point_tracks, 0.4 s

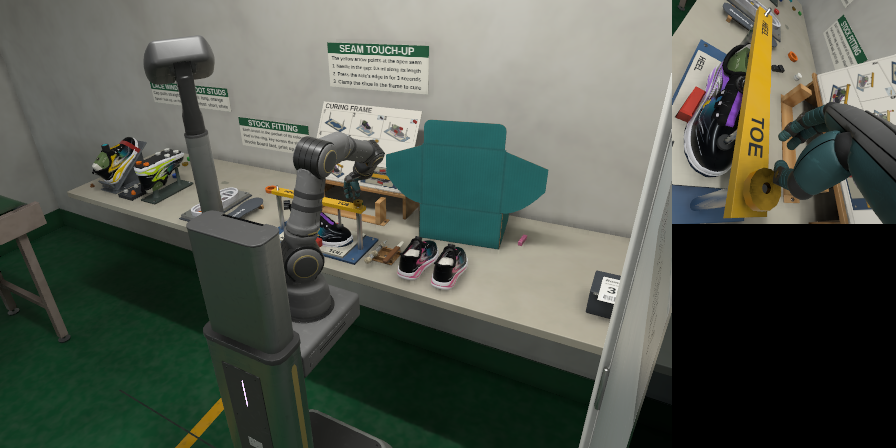R 58 -82 1657, 8 87 49, -47 -40 79, 25, tips 8 36 98, 18 74 106, 3 74 105. Base. Camera 922, -7 -87 -48
0: (350.3, 163.8, 1.599)
1: (356.2, 200.3, 1.639)
2: (349.3, 195.3, 1.675)
3: (0.008, 0.036, 0.098)
4: (0.018, 0.074, 0.106)
5: (0.003, 0.074, 0.105)
base: (0.000, 0.000, 0.000)

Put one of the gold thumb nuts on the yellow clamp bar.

0: (344.7, 164.3, 1.606)
1: (354.6, 203.5, 1.626)
2: (340.2, 193.0, 1.703)
3: (0.005, -0.018, 0.098)
4: (0.017, 0.074, 0.106)
